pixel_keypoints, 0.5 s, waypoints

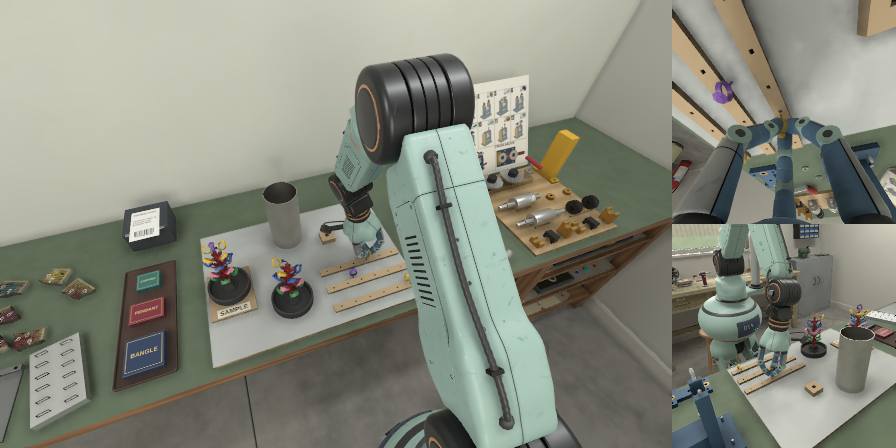R 86 73 871, 22 64 74, 47 -73 50, 0, tips 0 -7 146, 6 5 146, -7 5 146. Base. Camera 736, 0 -68 -73

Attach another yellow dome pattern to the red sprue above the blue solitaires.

R523487480t500508495i490493494m510493494
